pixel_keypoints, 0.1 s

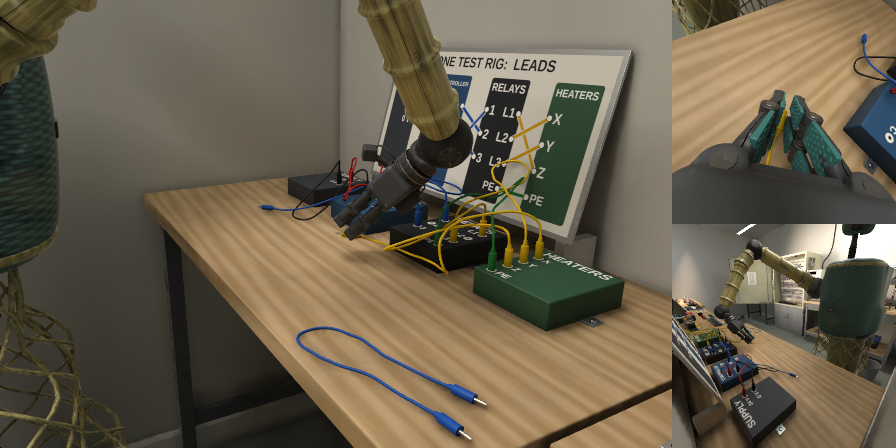R 28 -2 1041, -64 56 53, 46 -28 84, 11. Base. Camera 1230, 0 -95 -30

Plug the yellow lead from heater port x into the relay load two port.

R545417480496488467498483460 B500500500
